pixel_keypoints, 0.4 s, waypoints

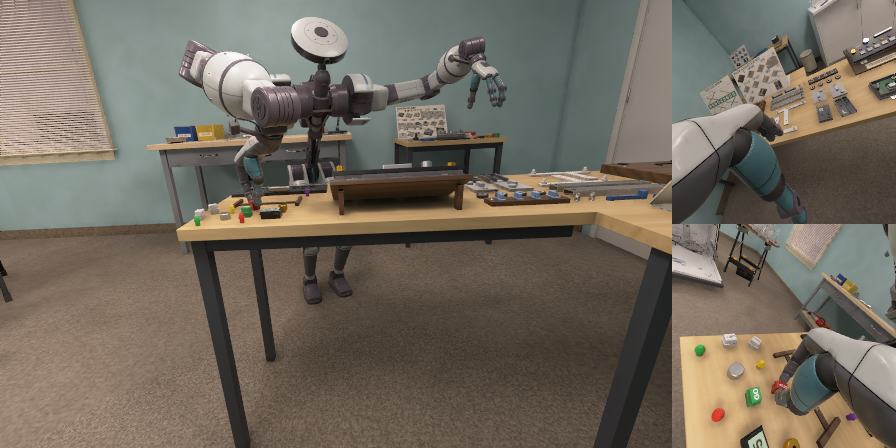R -216 -69 799, 2 94 35, -65 -25 72, 1, tips 22 42 153, 24 74 154, 9 54 88. L 596 -489 1229, 5 95 31, -30 -28 91, 119, tips 22 14 152, 30 -130 154, 6 -130 154. Base. Camera 969, -5 -95 -31

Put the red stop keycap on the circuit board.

R419358500425429503422428497t501509498i501490497m500500494 L648271500 B500500500
